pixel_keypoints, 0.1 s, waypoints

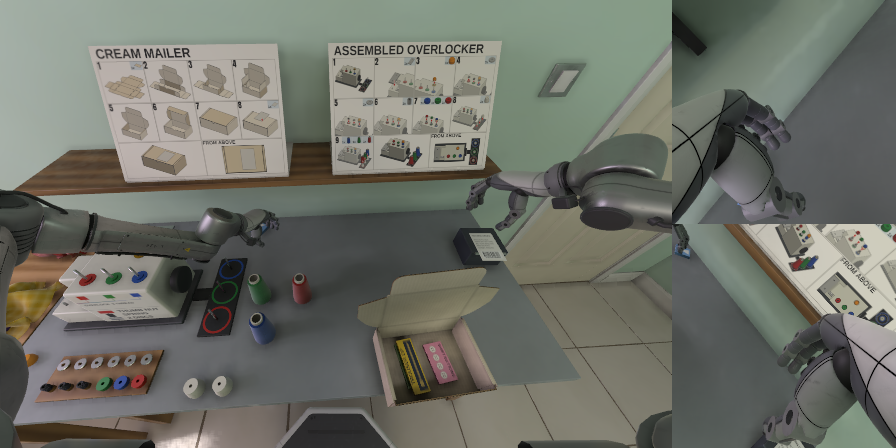R 361 -22 569, -4 65 76, -47 -68 56, 60, tips 12 13 134, 25 89 135, 7 89 136, -11 90 131. L -236 39 826, 7 57 82, -38 78 -50, 60, tips 12 -13 134, 25 -89 135, 7 -89 135, -11 -90 131. Base. Head 0 46. Camera 1448, 0 -69 -72

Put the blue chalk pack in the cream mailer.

R679425502663504497634468504t500500500i500500500m500500500r500500500 L412479572417524561431496565t500500500i499501500m500500500r500499500 B500500500 E501500
